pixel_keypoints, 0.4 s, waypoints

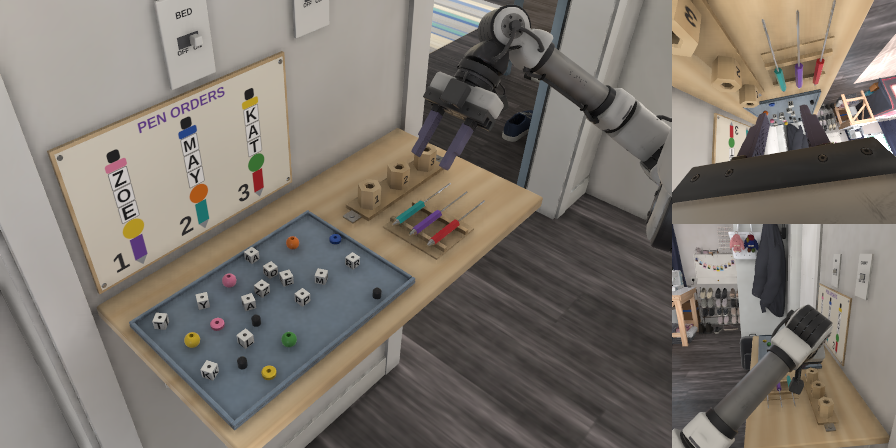R 153 -110 998, -49 87 7, 73 45 -52, 44. Camera 670, -1 -76 -65

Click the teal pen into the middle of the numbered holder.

R633296504580384505612407504
